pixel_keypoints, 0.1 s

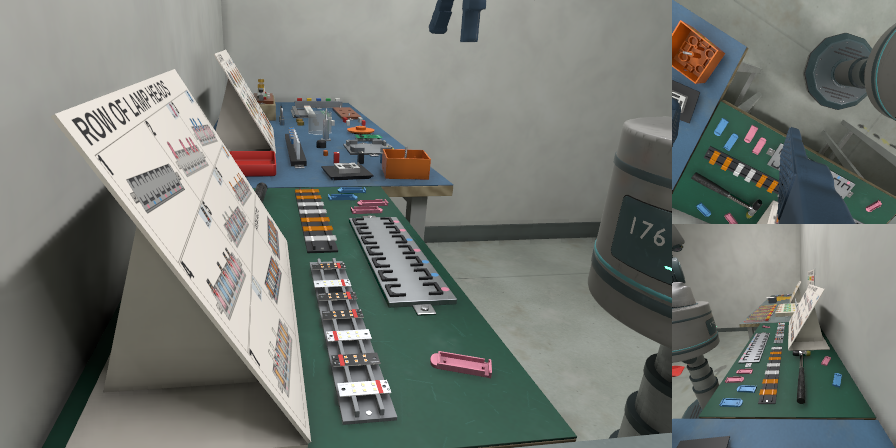R 234 -336 875, 0 94 34, 39 32 -87, 86. Base. Camera 310, 2 -94 -35

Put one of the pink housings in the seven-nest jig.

R600137516590243491609240527 B500500500
